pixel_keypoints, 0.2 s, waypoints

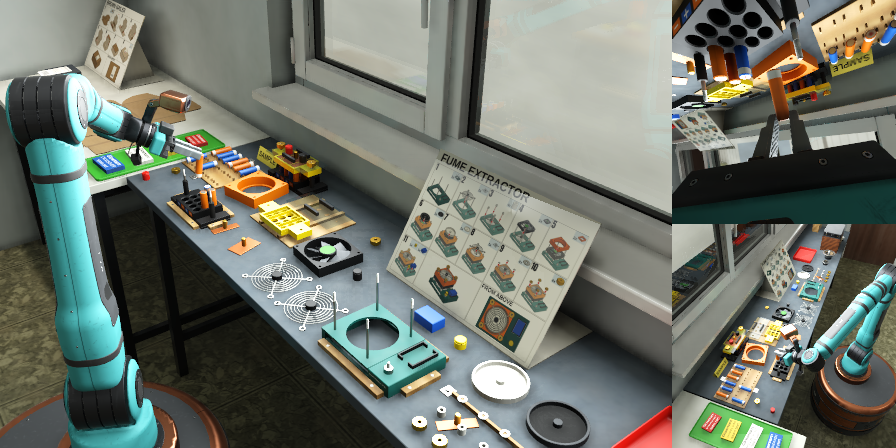R -367 -187 1848, 86 31 40, -22 -48 85, 17. Base. Camera 894, -2 -87 -49

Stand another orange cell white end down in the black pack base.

R314380507359401495360396488 B500500500
